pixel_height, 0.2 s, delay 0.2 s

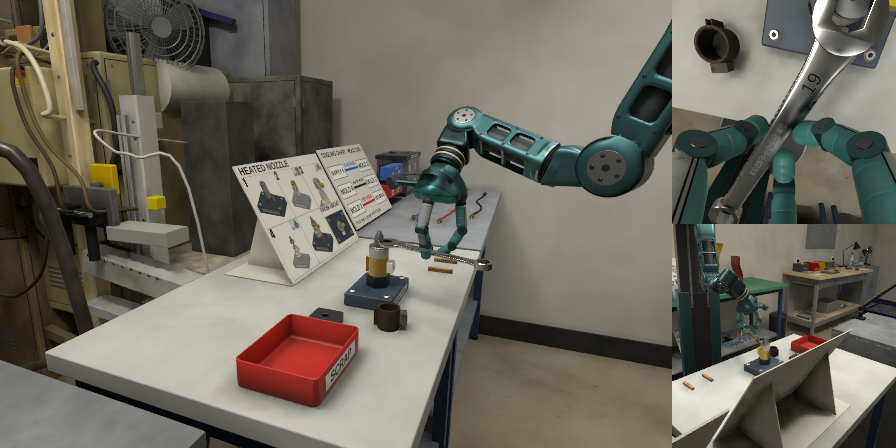R 187 240 793, -8 100 -5, 67 9 74, 21, tips 0 -23 156, 14 8 152, -14 8 152. Base. Camera 369, 0 24 97, 100 0 0

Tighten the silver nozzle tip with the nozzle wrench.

R430246130500500500485t500511496i498499499m504498498 B500500500
